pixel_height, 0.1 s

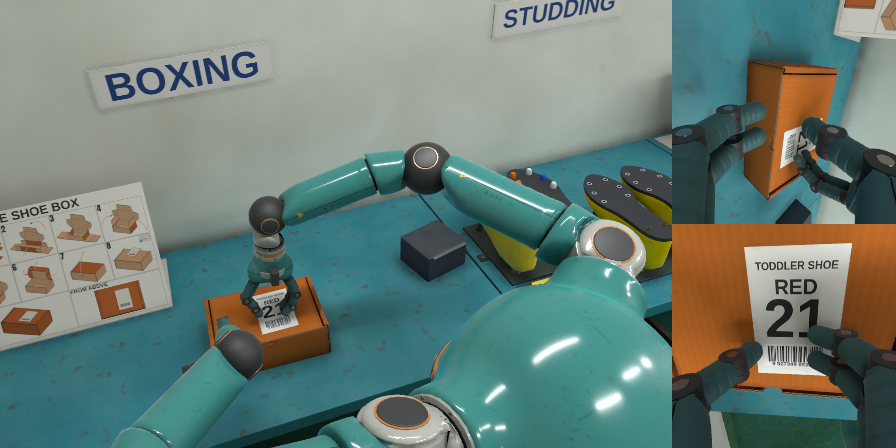R -183 841 857, -10 99 -1, 94 10 33, 36, tips 0 -26 146, 12 27 147, -12 27 147. L -237 789 701, -26 70 66, -26 -71 65, 28, tips 0 23 145, 12 -22 147, -12 -22 147. Base. Camera 949, -3 59 80, 100 6 0

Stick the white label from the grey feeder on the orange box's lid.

R278312101503500490499t500500500i500498500m500498500 L230349160500500500501t500500500i500500499m500500500 B500500500
